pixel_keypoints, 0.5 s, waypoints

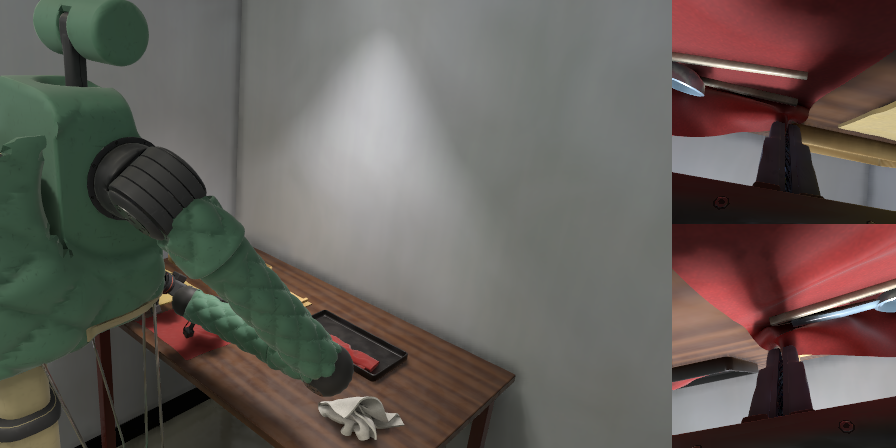R -303 292 1738, 48 38 79, -74 -30 60, 2. L -458 231 1863, 48 37 79, -75 -29 59, 2. Base. Camera 957, 9 -93 -35

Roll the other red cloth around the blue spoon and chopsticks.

R373628499403647497396641500 L331589500354602502360608499 B500500500
